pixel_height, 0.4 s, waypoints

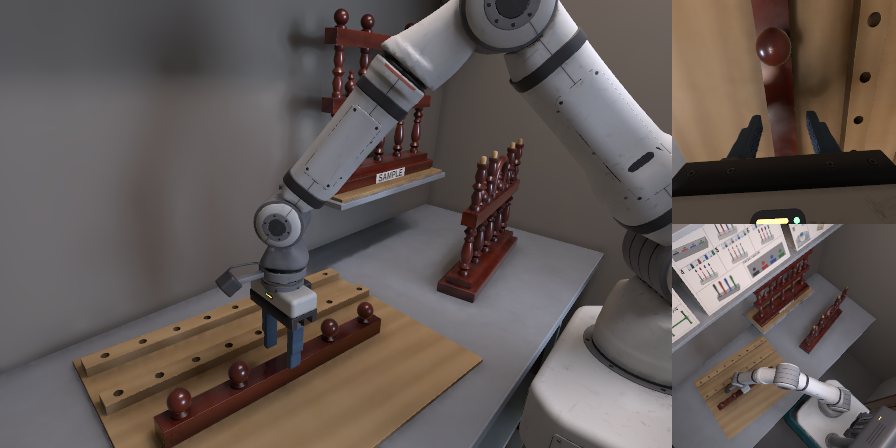R -63 431 558, 0 100 0, -67 0 74, 52. Base. Camera 494, 2 36 93, 100 -6 0

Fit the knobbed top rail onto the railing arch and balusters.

R280368027500500500500
